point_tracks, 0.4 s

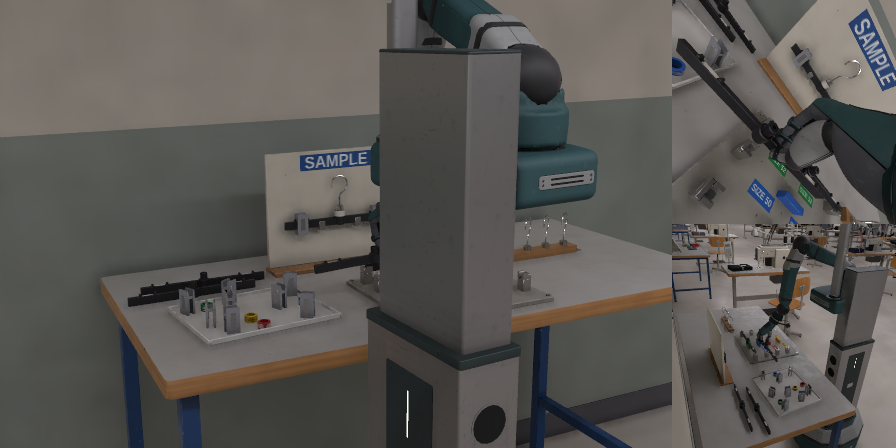R 115 64 1867, 13 95 30, -52 -19 83, 3, tips 16 36 124, 22 54 125, 4 53 125. Base. Camera 593, -1 -97 -23
0: (379.6, 200.6, 1.832)
1: (388.3, 252.0, 1.858)
2: (382.6, 249.9, 1.877)
3: (0.016, 0.036, 0.124)
4: (0.022, 0.054, 0.125)
5: (0.004, 0.053, 0.125)
base: (0.000, 0.000, 0.000)

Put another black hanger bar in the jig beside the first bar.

0: (379.6, 200.6, 1.831)
1: (387.9, 251.9, 1.858)
2: (382.9, 250.0, 1.875)
3: (0.017, 0.052, 0.118)
4: (0.020, 0.043, 0.121)
5: (0.004, 0.045, 0.122)
base: (0.075, -0.004, -0.111)
